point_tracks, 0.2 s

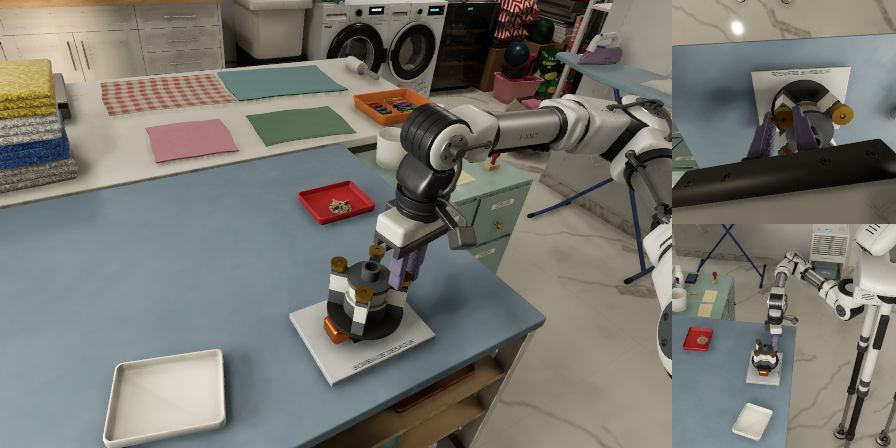R 101 77 647, -7 80 59, -76 33 -55, 23. Base. Camera 582, 7 -80 -60
0: (418.1, 208.2, 0.576)
1: (412.7, 268.9, 0.659)
2: (393.1, 280.4, 0.635)
base: (0.000, 0.000, 0.000)

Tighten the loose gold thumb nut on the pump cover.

0: (417.8, 207.6, 0.577)
1: (409.5, 273.6, 0.650)
2: (396.7, 274.5, 0.646)
